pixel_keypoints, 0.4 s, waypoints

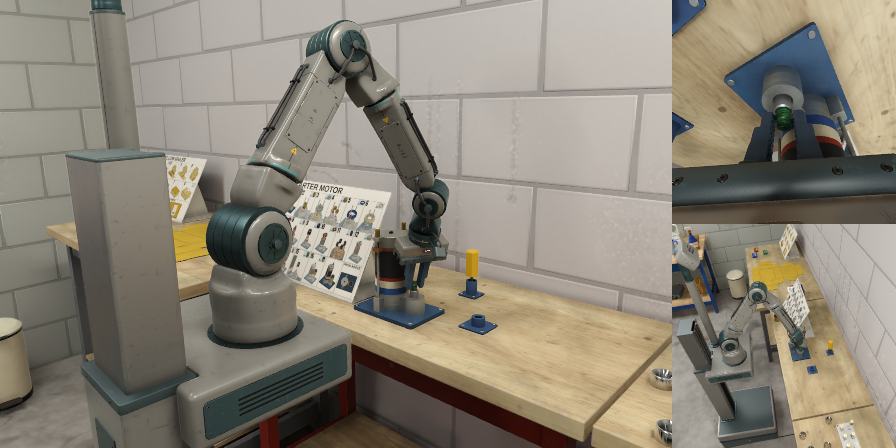R 181 135 1234, -8 84 53, -95 10 -29, 20. Base. Camera 500, -3 -97 -22

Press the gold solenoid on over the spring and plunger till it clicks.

R586466484594531490560536479 B500500500
